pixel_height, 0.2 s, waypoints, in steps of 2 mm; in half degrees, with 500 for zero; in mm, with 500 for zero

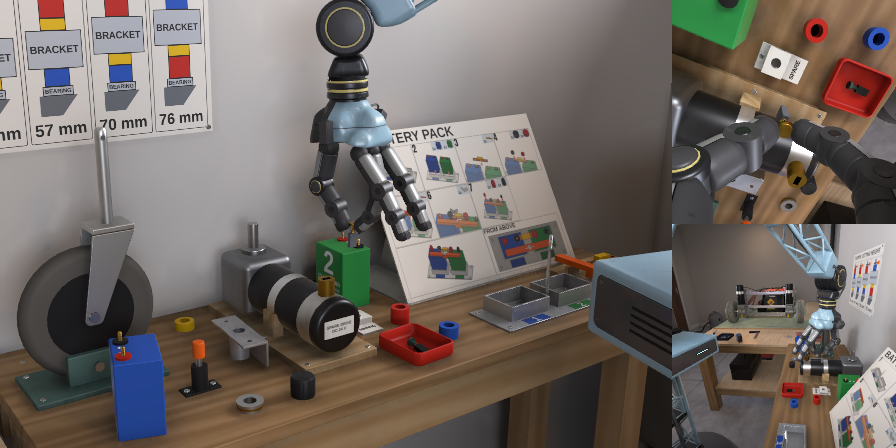R 25 346 1211, 4 100 -3, 82 -5 -57, 8, tips 0 -16 176, 30 104 172, 0 15 178, -30 104 172. Camera 1286, 0 28 96, 100 -1 0

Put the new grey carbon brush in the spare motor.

R337219475500501499492t500506498i500497501m500491496r500495503
